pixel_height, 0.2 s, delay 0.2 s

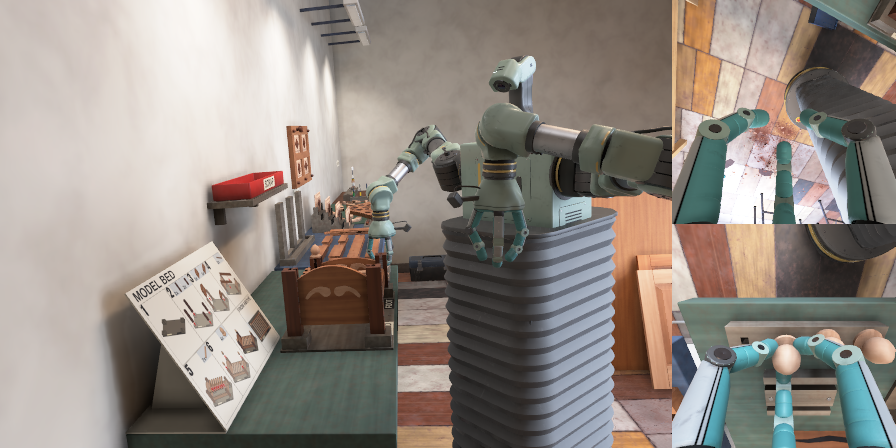R 132 454 1757, 0 100 0, -60 0 -80, 20, tips 0 -16 145, 17 10 146, -16 9 145. L 286 253 954, -4 100 4, -71 -6 71, 38, tips 0 28 147, 23 -13 147, -23 -13 146. Base. Camera 506, -1 17 98, 100 8 0

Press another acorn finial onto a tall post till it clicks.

R379238137500500501485t500523487i469482479m531484478 L496255254500500500501t500500500i500500500m500500500 B500500500
